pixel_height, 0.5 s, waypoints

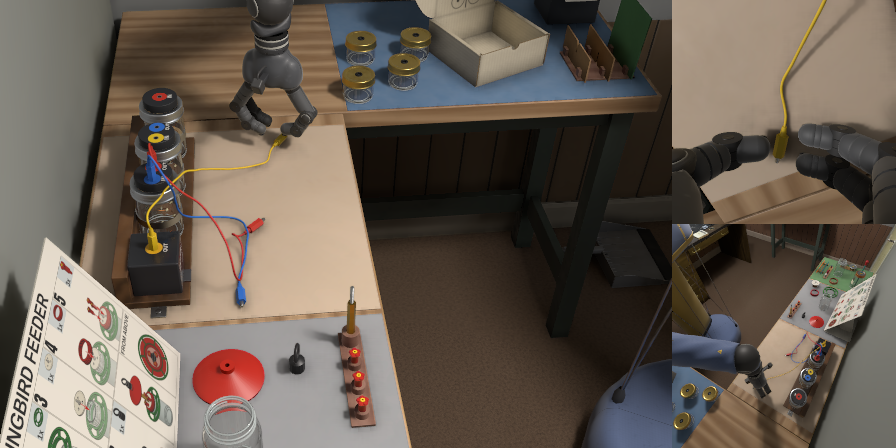R -104 915 1302, -1 100 0, -94 0 34, 24, tips 0 -24 158, 15 22 160, -15 23 160. Camera 953, 1 66 75, 100 -1 0

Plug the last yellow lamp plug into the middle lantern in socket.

R274137021500500500496t500503499i500498500m500498500
